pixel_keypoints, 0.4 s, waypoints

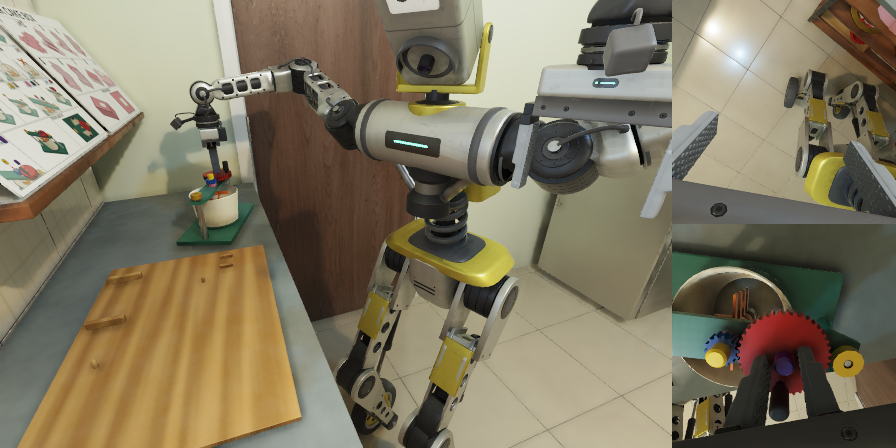R -356 -167 996, 3 90 43, -32 -40 86, 26. L 261 -38 359, 3 90 44, -67 -31 67, 110. Base. Camera 441, -3 -90 -44

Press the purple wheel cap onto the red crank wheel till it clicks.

R371345493379411493379405494 L777262501
